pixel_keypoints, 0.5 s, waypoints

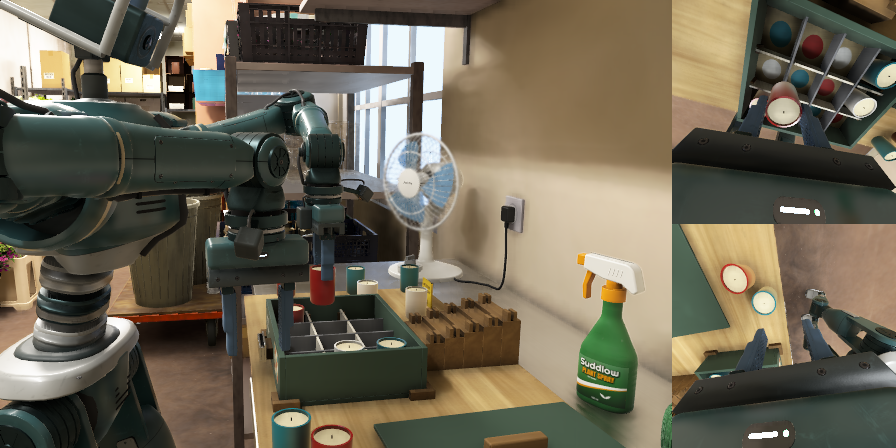R -90 136 662, -1 99 16, -96 4 -27, 50. L -23 81 1016, 0 99 17, 27 17 -95, 45. Base. Camera 407, 1 -99 -16

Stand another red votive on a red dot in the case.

R420522500451668501392677501 L503492406508608407498593407 B500500500
